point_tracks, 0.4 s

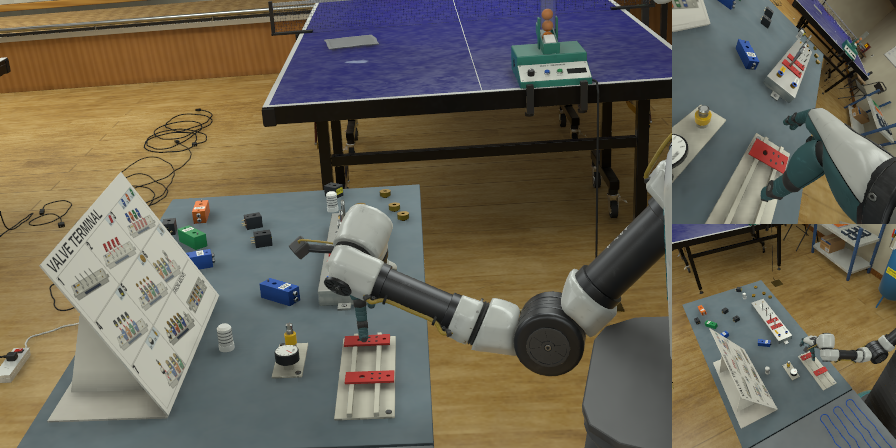R 48 156 1625, 8 93 37, 6 -38 92, 96, tips 15 -12 123, 24 106 124, 7 106 125, -10 40 66, -22 39 59. Base. Camera 795, -9 -93 -36
0: (359.3, 250.6, 1.580)
1: (362.7, 333.3, 1.571)
2: (365.3, 300.9, 1.678)
3: (0.015, -0.012, 0.123)
4: (0.024, 0.106, 0.124)
5: (0.007, 0.106, 0.125)
6: (-0.010, 0.040, 0.066)
7: (-0.022, 0.039, 0.059)
base: (0.000, 0.000, 0.000)

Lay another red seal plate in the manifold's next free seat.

0: (359.6, 258.2, 1.586)
1: (363.3, 335.8, 1.591)
2: (365.2, 312.7, 1.668)
3: (0.015, 0.011, 0.124)
4: (0.024, 0.085, 0.125)
5: (0.007, 0.087, 0.125)
